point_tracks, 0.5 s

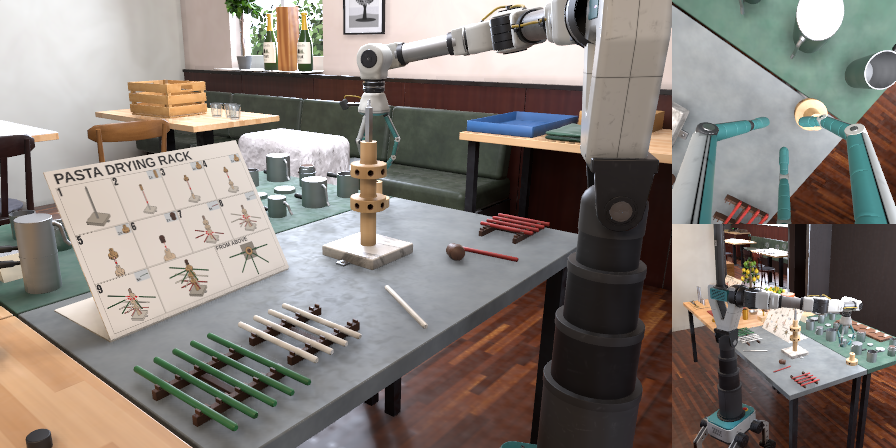R 105 -162 1680, 1 96 28, 62 -23 75, 52, tips 0 -32 199, 28 16 200, -28 16 199. Base. Camera 470, -1 -96 -29
0: (372.7, 121.9, 1.646)
1: (364.9, 167.1, 1.653)
2: (379.6, 163.1, 1.707)
3: (0.000, -0.032, 0.199)
4: (0.028, 0.016, 0.200)
5: (-0.028, 0.016, 0.199)
base: (0.000, 0.000, 0.000)

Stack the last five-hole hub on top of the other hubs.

0: (375.4, 131.0, 1.717)
1: (367.7, 174.2, 1.725)
2: (381.7, 170.1, 1.779)
